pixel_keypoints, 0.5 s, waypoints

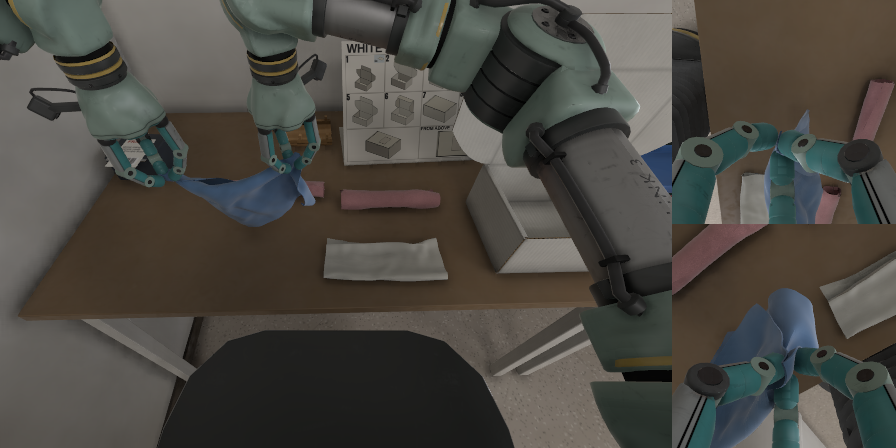R -77 -108 498, 0 56 83, 44 75 -50, 6, tips 0 -5 145, 11 8 147, -11 8 147. L -270 -81 459, 0 59 81, -58 -66 48, 5, tips 0 4 144, 11 -7 147, -11 -8 148. Base. Head 0 50. Camera 534, 0 -64 -77

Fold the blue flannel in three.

R445251387456357417458371422t500504498i499498500m499499500 L262259436315371458319384463t500497498i499502499m501503499 B500500500
